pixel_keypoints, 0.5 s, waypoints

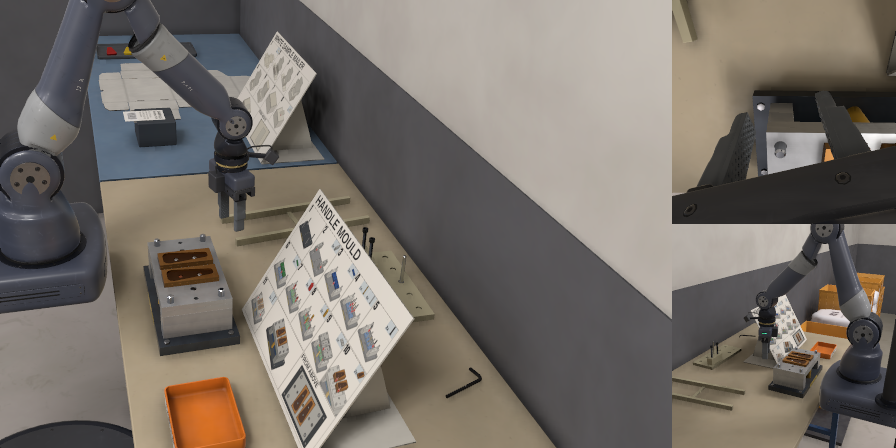R -219 -11 1521, -7 86 50, 59 44 -68, 52. Base. Camera 899, 7 -87 -49

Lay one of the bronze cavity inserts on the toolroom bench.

R351432452349500458357526450 B500500500
